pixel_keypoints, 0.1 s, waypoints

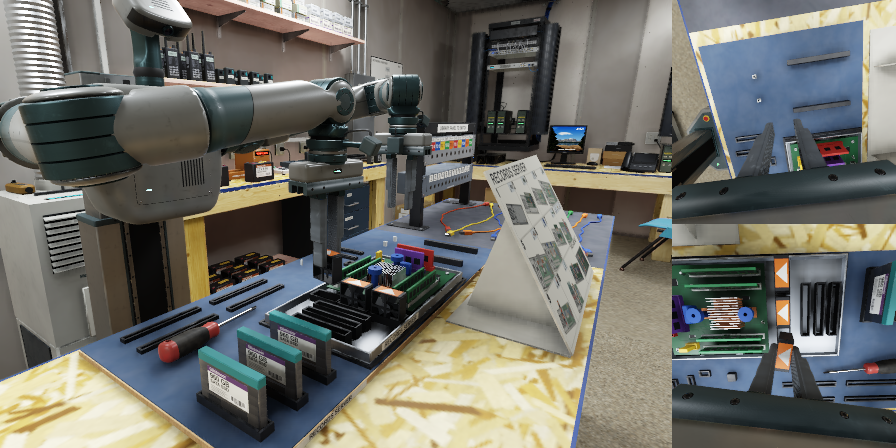R -15 57 693, -1 97 25, -72 17 -68, 22. L 155 -50 962, 0 97 24, 81 14 -57, 33. Camera 325, 0 -97 -24

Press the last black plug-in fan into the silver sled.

R491448502494547492487552511 L564393500
